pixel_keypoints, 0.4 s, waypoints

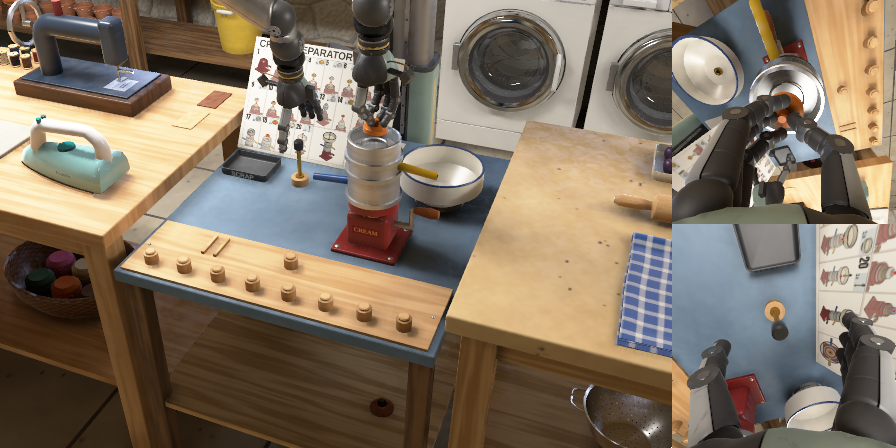R -93 -230 1823, 7 73 68, 44 -63 64, 126, tips 0 -74 145, 23 72 147, 0 73 146, -23 72 147. L 80 -217 1522, 5 79 61, -75 43 -50, 9, tips 0 12 144, 23 -2 145, 0 -15 147, -23 -1 145. Base. Camera 1010, -1 -82 -58

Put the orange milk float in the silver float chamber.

R456295500448380503473337497t500512500i500489500m500488500r500488500 L532279505534359510540352506t500495498i500499500m500508498r500499500 B500500500
